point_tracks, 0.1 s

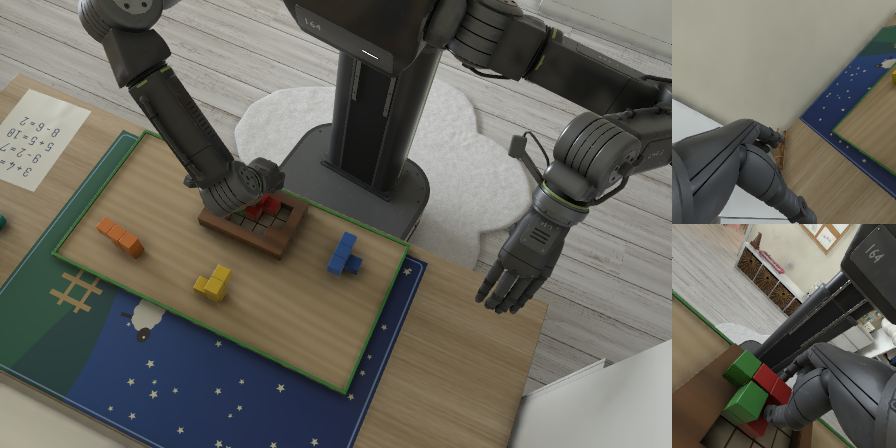R -143 -60 1062, -6 43 90, 42 -81 41, 20, tips 13 16 104, 13 62 106, 5 36 60, -8 34 52, -18 33 47. L 219 60 764, -7 44 90, 52 -75 41, 81, tips 13 10 103, 18 -89 104, 3 -90 105, -11 -90 102, -24 -88 86. Base. Camera 1006, 7 -44 -90
0: (253.9, 156.1, 0.954)
1: (253.2, 199.2, 1.054)
2: (263.4, 182.2, 1.071)
3: (0.013, 0.016, 0.104)
4: (0.013, 0.062, 0.106)
5: (0.005, 0.036, 0.060)
6: (-0.008, 0.034, 0.052)
7: (-0.018, 0.033, 0.047)
10: (532.8, 229.9, 0.656)
11: (513.5, 239.6, 0.784)
12: (482.9, 298.3, 0.743)
13: (0.013, 0.010, 0.103)
14: (0.018, -0.089, 0.104)
15: (0.003, -0.090, 0.105)
16: (-0.011, -0.090, 0.102)
17: (-0.024, -0.088, 0.086)
base: (0.000, 0.000, 0.000)

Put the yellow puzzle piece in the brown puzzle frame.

0: (253.9, 155.8, 0.954)
1: (253.2, 199.1, 1.053)
2: (263.5, 182.0, 1.070)
3: (0.013, 0.017, 0.104)
5: (0.005, 0.036, 0.062)
6: (-0.008, 0.034, 0.055)
7: (-0.017, 0.033, 0.048)
10: (532.8, 229.9, 0.656)
11: (513.5, 239.7, 0.784)
12: (482.9, 298.4, 0.743)
